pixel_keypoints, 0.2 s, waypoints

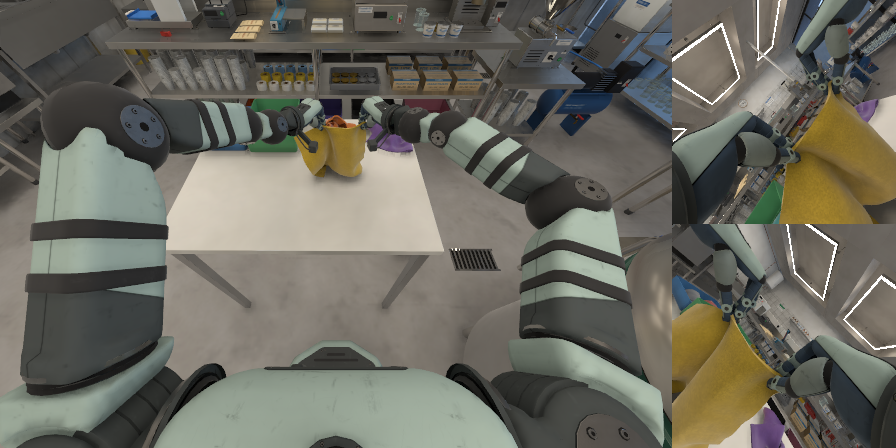R 74 -289 639, -27 3 96, -39 -92 -8, 0, tips 12 30 106, 14 41 105, 3 40 106, -11 38 102. L -42 -284 642, 27 4 96, -40 92 7, 0, tips 13 -33 106, 17 -43 106, 2 -42 107, -11 -38 102. Base. Head 0 56. Camera 1411, 0 -56 -83

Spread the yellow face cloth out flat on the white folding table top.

R545338516527374513524364513t503523491i502489495m501493496r500501500 L468342516483379514487365512t502476491i499511496m502510495r500500500 B500500500
